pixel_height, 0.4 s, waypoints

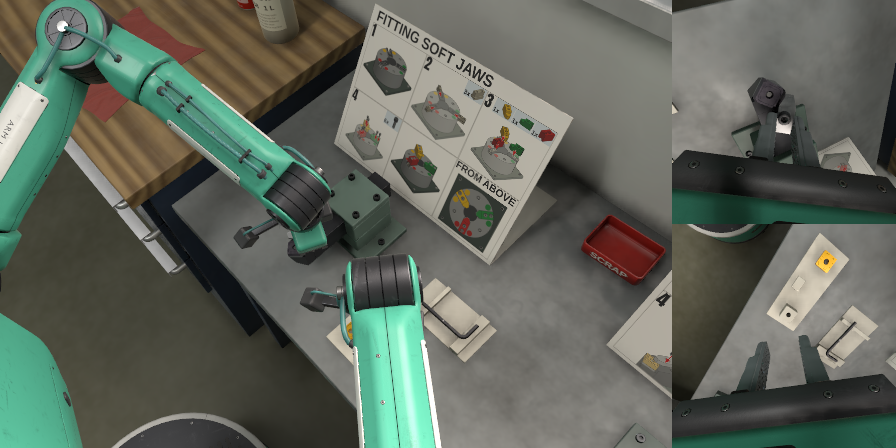R -28 780 272, -1 100 0, 6 0 100, 34. L -164 825 513, -12 94 33, -27 -35 90, 17. Base. Camera 944, -11 84 53, 99 13 0

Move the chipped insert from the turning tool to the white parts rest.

R372330164 L284206152493490496483 B500500500
